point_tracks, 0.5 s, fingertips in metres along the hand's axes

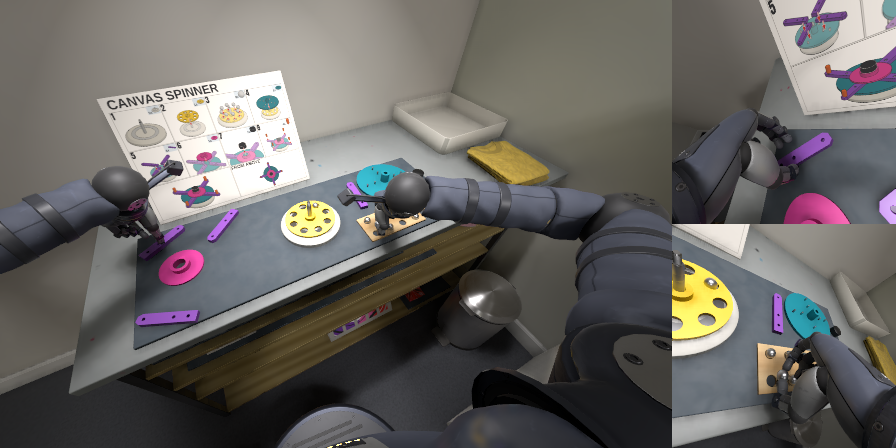R 109 5 637, 0 67 74, 4 -74 67, 5, tips 17 32 107, 19 60 108, 6 44 67, -10 41 59, -21 40 54. L -438 27 602, 0 68 74, 88 36 -33, 32, tips 15 -23 125, 24 -70 126, 6 -70 125, -10 -40 66, -21 -39 59. Base. Camera 1362, 0 -68 -74
0: (384.8, 187.9, 0.549)
1: (378.4, 228.6, 0.629)
2: (377.6, 221.1, 0.646)
3 thumb: (0.017, 0.032, 0.107)
4 index: (0.019, 0.060, 0.108)
5 middle: (0.006, 0.044, 0.067)
6 ring: (-0.010, 0.041, 0.059)
7 little: (-0.021, 0.040, 0.054)
10: (120.5, 196.2, 0.514)
11: (159.0, 238.2, 0.594)
12: (145.1, 230.1, 0.611)
13 thumb: (0.015, -0.023, 0.125)
14 index: (0.024, -0.070, 0.126)
15 middle: (0.006, -0.070, 0.125)
16 ring: (-0.010, -0.040, 0.066)
17 little: (-0.021, -0.039, 0.059)
base: (0.000, 0.000, 0.000)

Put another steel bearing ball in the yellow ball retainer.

0: (377.8, 163.1, 0.511)
1: (371.6, 209.1, 0.593)
2: (371.5, 202.9, 0.607)
3 thumb: (0.018, 0.033, 0.105)
4 index: (0.019, 0.057, 0.107)
6 ring: (-0.010, 0.042, 0.059)
10: (120.5, 196.3, 0.514)
11: (159.0, 238.2, 0.594)
12: (145.1, 230.1, 0.611)
13 thumb: (0.015, -0.022, 0.125)
